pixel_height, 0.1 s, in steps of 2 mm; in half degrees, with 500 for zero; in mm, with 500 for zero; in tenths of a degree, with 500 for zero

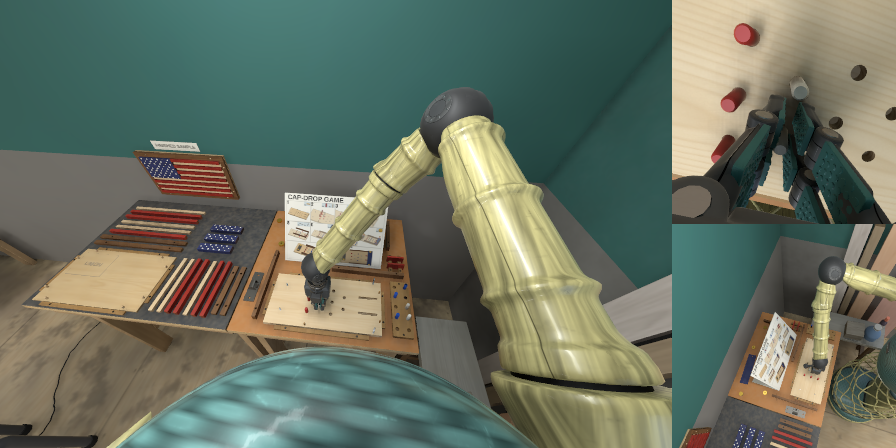R -60 792 366, 0 100 0, 99 0 -10, 10. Base. Camera 1683, 0 72 69, 100 0 0

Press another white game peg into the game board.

R319300448500500500490 B500500500
